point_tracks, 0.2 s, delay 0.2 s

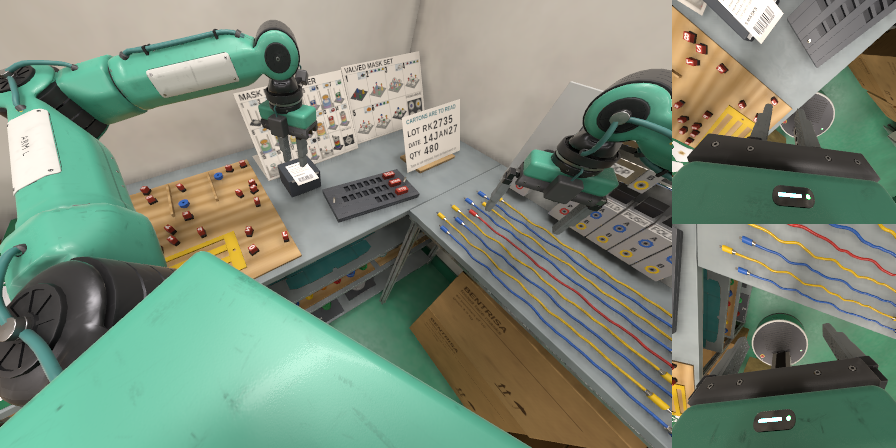R 373 -17 445, 0 63 78, 87 38 -31, 110. L -98 -158 536, 0 63 78, 90 34 -28, 34. Base. Head 29 51. Camera 568, 0 -63 -78
0: (572.5, 163.9, 0.352)
1: (487.4, 202.8, 0.465)
2: (561.6, 227.0, 0.425)
10: (285.4, 105.0, 0.443)
11: (303.8, 160.1, 0.529)
12: (284.8, 154.3, 0.544)
base: (0.000, 0.000, 0.000)
head: (0.515, 0.888)

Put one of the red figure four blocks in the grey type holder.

0: (572.1, 163.8, 0.351)
1: (487.1, 202.7, 0.465)
2: (561.2, 226.9, 0.425)
10: (241.7, 124.7, 0.489)
11: (265.6, 171.9, 0.576)
12: (247.7, 167.5, 0.587)
base: (0.000, 0.000, -0.001)
